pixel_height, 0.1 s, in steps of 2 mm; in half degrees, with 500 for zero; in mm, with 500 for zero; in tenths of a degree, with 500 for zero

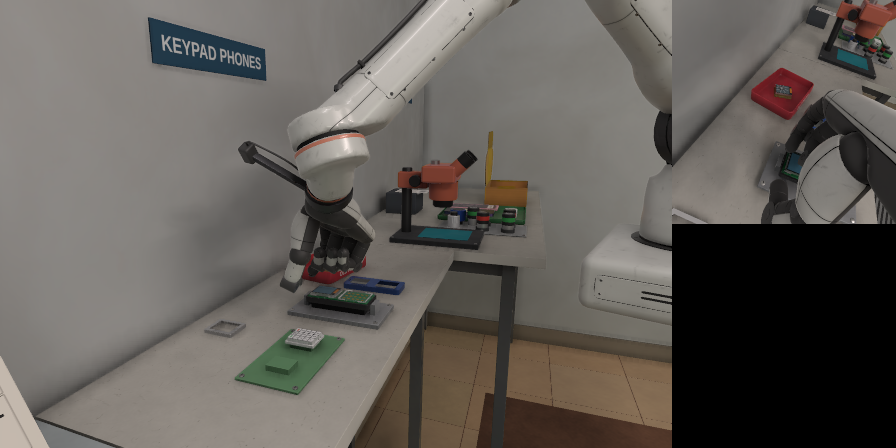R -58 255 715, -32 94 13, 39 0 92, 26, tips 24 34 154, 24 100 157, 9 62 105, -14 57 94, -30 55 84. Base. Camera 1070, 0 21 98, 100 2 0

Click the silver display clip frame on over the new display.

R276286408500499501500t500500500i500500500m500500500r500500500l500500499 B500500500
